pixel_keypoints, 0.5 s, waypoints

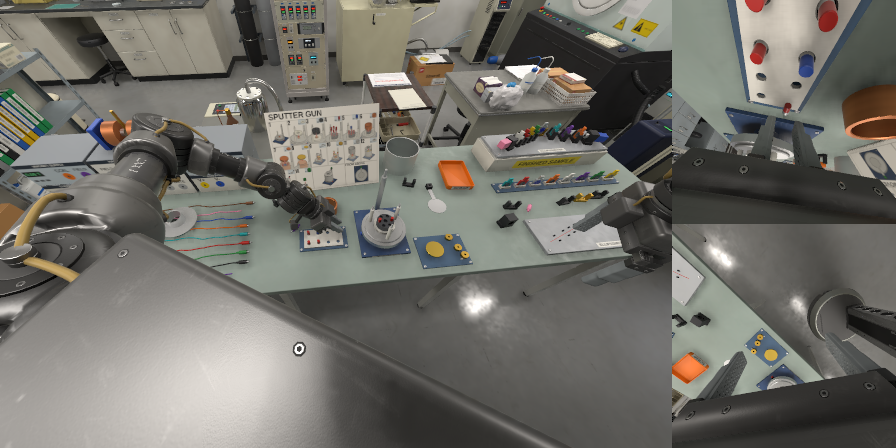R 460 48 408, 0 56 83, -41 75 -51, 110. L 8 6 778, 61 39 69, -10 -82 56, 25. Base. Camera 1545, 0 -57 -82

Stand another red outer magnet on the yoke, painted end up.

R830478500 L478485522501498520502514521 B500500500
